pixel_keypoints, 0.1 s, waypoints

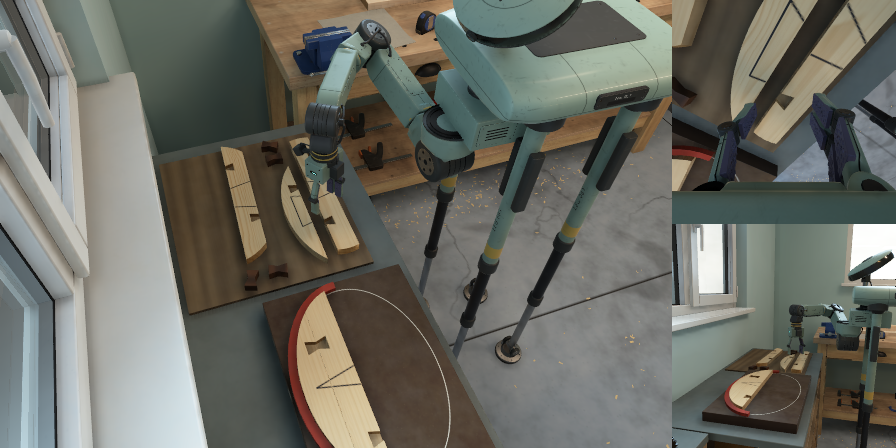R -27 -64 1361, 0 66 75, 58 -61 53, 70. Base. Camera 1097, 1 -65 -76

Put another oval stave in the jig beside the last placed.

R484371545470432550500415534 B500499500
